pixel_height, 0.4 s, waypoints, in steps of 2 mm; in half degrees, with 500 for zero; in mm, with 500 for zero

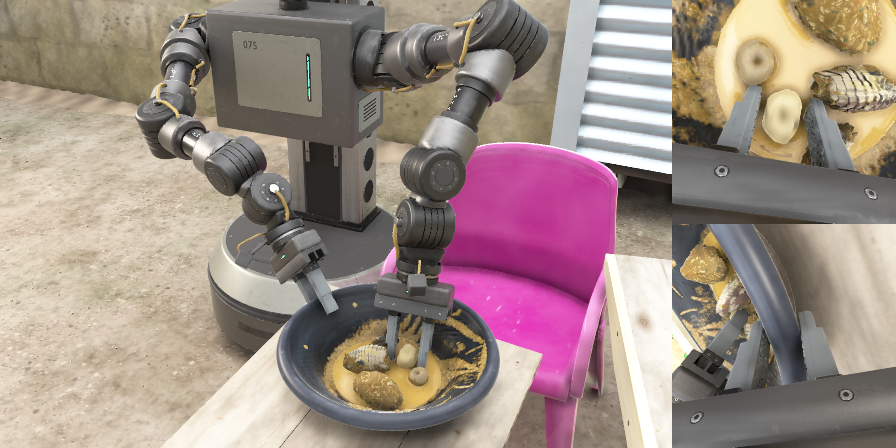R -29 639 902, 46 70 -54, -45 71 54, 26. L 97 668 814, -13 93 -34, -93 0 37, 38. Camera 1101, -1 47 88, 100 2 0

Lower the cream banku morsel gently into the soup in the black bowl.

R325307232499498500475 L406343229500500500500
